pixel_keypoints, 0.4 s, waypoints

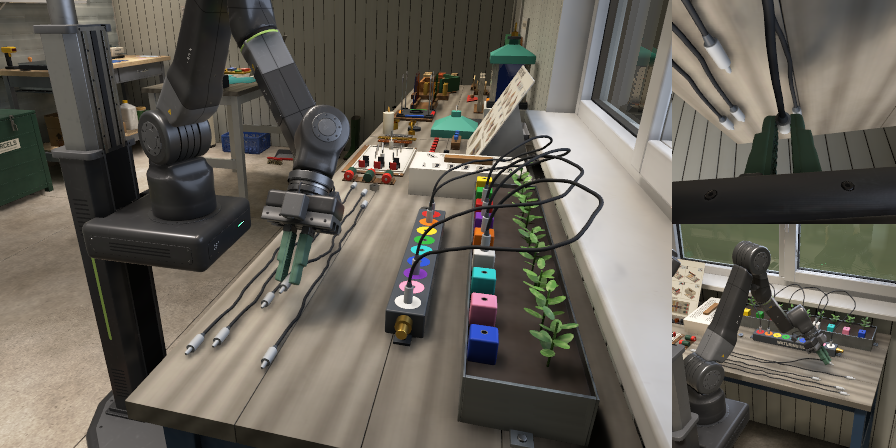R -69 74 726, -21 96 -21, 93 13 -34, 11. Base. Camera 1278, -1 -92 -39

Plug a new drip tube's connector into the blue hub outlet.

R500402446485520515496524514
